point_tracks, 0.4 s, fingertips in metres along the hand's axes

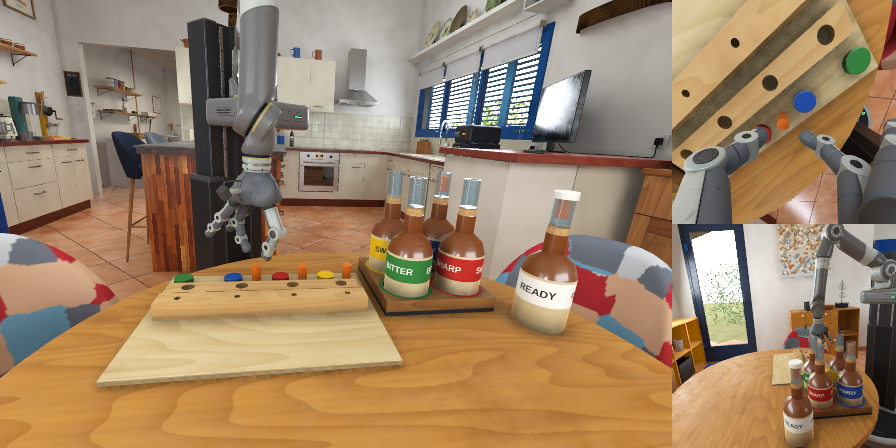R -183 52 738, -8 96 28, -84 -22 50, 41, tips 0 -33 176, 30 124 157, 0 31 178, -30 125 157. Camera 348, 5 -96 -26
0: (255.7, 194.4, 0.704)
1: (264.9, 249.3, 0.723)
2: (245.8, 242.6, 0.754)
3 thumb: (0.000, -0.033, 0.176)
4 index: (0.030, 0.124, 0.157)
5 middle: (0.000, 0.031, 0.178)
6 ring: (-0.030, 0.125, 0.157)

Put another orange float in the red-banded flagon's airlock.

0: (255.9, 196.8, 0.706)
1: (264.7, 251.4, 0.725)
2: (246.2, 244.8, 0.754)
3 thumb: (0.000, -0.031, 0.176)
4 index: (0.030, 0.125, 0.157)
5 middle: (0.000, 0.029, 0.178)
6 ring: (-0.030, 0.124, 0.157)
